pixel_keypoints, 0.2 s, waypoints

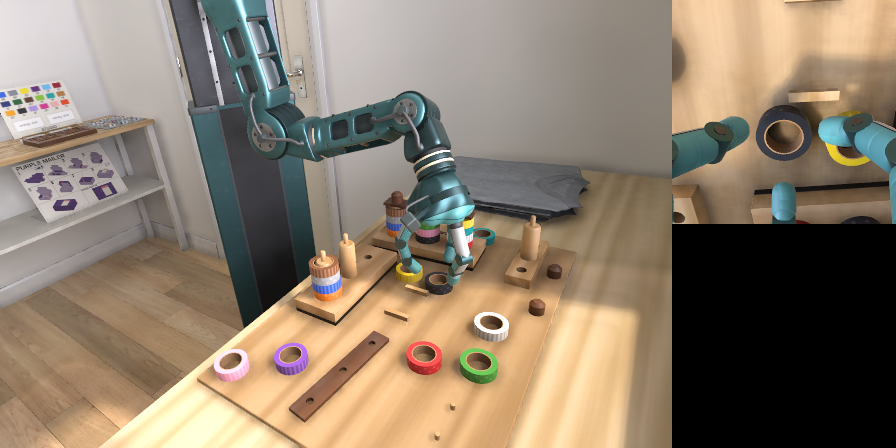R 169 67 685, 10 89 45, -37 -39 85, 56, tips 0 -36 152, 31 18 152, -31 18 152. Base. Camera 436, -10 -89 -45

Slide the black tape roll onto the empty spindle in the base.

R602475512616591509587556514t500500500i500500500m500500500 B500500500
